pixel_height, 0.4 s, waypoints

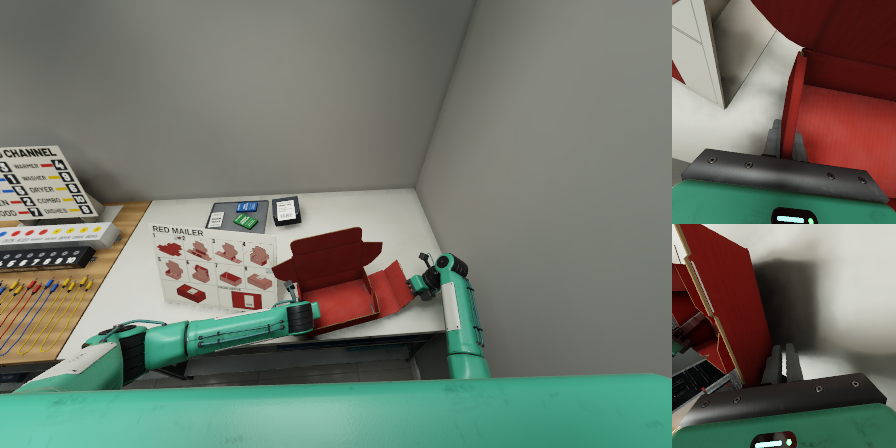R 229 811 346, -59 80 -15, 77 61 20, 7. L -113 827 313, -8 90 42, 97 -3 25, 9. Base. Head -2 49. Camera 851, 0 76 65, 100 0 0

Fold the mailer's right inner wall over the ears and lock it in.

R397294068505499476519 L303311013501500507499 B500500500 E501500
